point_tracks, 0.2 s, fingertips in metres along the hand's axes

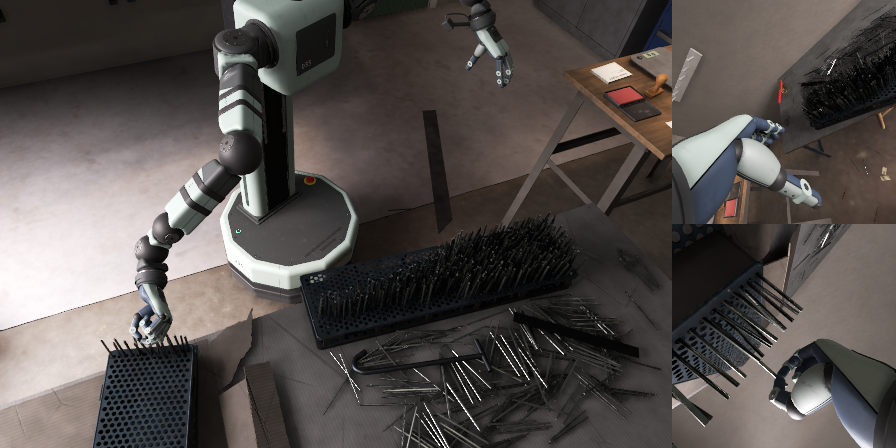R -401 242 1078, -48 80 -37, 87 40 -27, 0, tips 14 32 90, 16 44 92, 6 37 57, -8 35 50. L 373 -372 1321, -4 64 76, -73 -54 42, 81, tips 13 10 103, 18 -89 104, 3 -89 105, -11 -90 102. Base. Camera 1161, 4 -65 -76
0: (172.8, 292.1, 1.121)
1: (134.1, 339.7, 1.080)
2: (141.7, 344.2, 1.075)
3 thumb: (0.014, 0.032, 0.090)
4 index: (0.016, 0.044, 0.092)
5 middle: (0.006, 0.037, 0.057)
6 ring: (-0.008, 0.035, 0.050)
10: (497.8, 29.5, 1.229)
11: (467.8, 65.5, 1.342)
12: (502.0, 82.6, 1.300)
13 thumb: (0.013, 0.010, 0.103)
14 index: (0.018, -0.089, 0.104)
15 middle: (0.003, -0.089, 0.105)
16 ring: (-0.011, -0.090, 0.102)
base: (0.000, 0.000, 0.000)

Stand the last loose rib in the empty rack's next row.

0: (173.4, 293.1, 1.126)
1: (134.8, 340.5, 1.085)
2: (142.4, 345.1, 1.079)
3 thumb: (0.015, 0.036, 0.089)
4 index: (0.017, 0.041, 0.090)
6 ring: (-0.008, 0.034, 0.051)
10: (497.8, 29.5, 1.229)
11: (467.8, 65.6, 1.342)
12: (502.0, 82.6, 1.300)
